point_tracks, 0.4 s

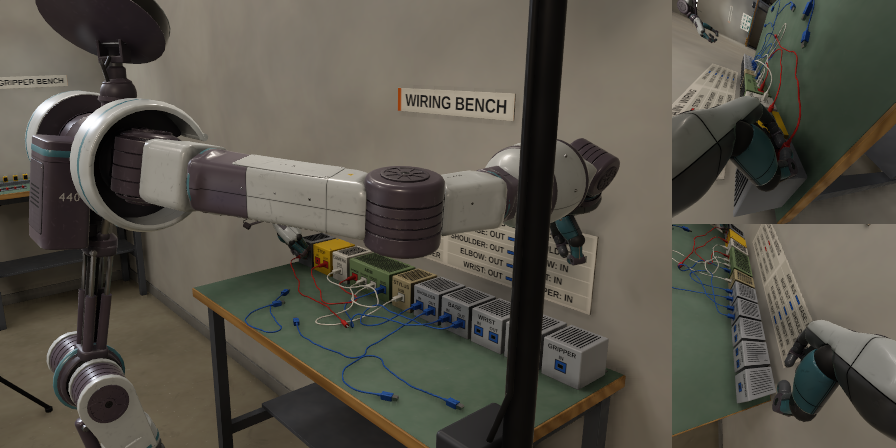R 495 76 1302, 22 94 26, 4 -27 96, 14, tips 24 34 133, 26 83 136, 9 55 93. L -115 115 2209, 48 73 49, -53 -21 82, 0, tips 32 -45 134, 28 -71 135, 9 -56 79. Base. Camera 739, -2 -96 -27
0: (562.1, 205.2, 1.271)
1: (571.9, 261.8, 1.285)
2: (566.5, 256.5, 1.318)
3: (0.024, 0.034, 0.133)
4: (0.026, 0.083, 0.136)
5: (0.009, 0.055, 0.093)
10: (285.6, 230.7, 2.150)
11: (301.5, 254.3, 2.217)
12: (304.3, 255.7, 2.201)
13: (0.032, -0.045, 0.134)
14: (0.028, -0.071, 0.135)
15: (0.009, -0.056, 0.079)
base: (0.000, 0.000, 0.000)

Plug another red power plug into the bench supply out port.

0: (562.6, 206.7, 1.273)
1: (572.2, 263.2, 1.287)
2: (566.9, 258.0, 1.320)
3: (0.024, 0.033, 0.133)
4: (0.025, 0.082, 0.135)
10: (288.1, 229.5, 2.156)
11: (304.1, 252.8, 2.223)
12: (306.8, 254.1, 2.207)
13: (0.028, -0.068, 0.120)
14: (0.031, -0.049, 0.121)
15: (0.009, -0.055, 0.079)
